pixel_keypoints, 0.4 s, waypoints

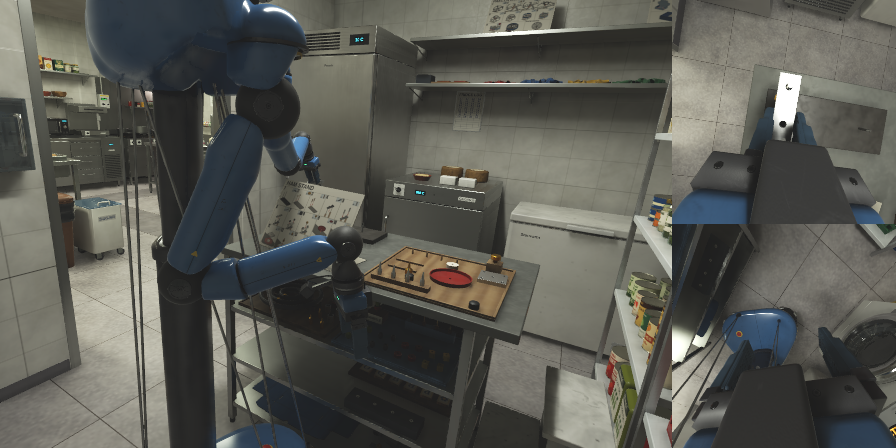R 39 254 848, 10 95 29, 25 26 -93, 94. L -106 -213 1868, 22 75 63, 85 17 -50, 29. Base. Camera 1383, 5 -96 -26

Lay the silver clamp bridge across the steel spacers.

R512596499 L472403500480434504476434496 B500500500
